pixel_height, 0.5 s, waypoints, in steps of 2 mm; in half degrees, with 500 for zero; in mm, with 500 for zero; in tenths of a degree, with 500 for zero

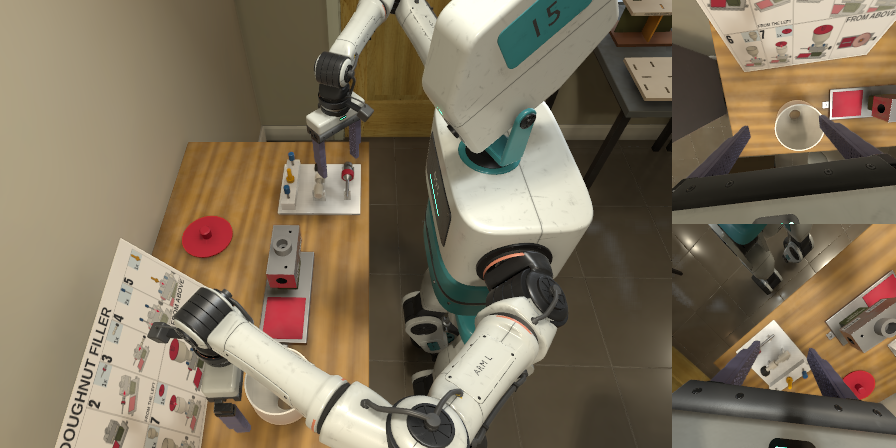R -28 830 809, 0 100 0, -77 0 -63, 88. L -189 809 270, 1 100 0, -3 0 100, 128. Base. Camera 1864, -3 80 60, 100 4 0

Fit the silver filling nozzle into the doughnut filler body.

R344166470500563500470 L239392519500500501500 B499500500
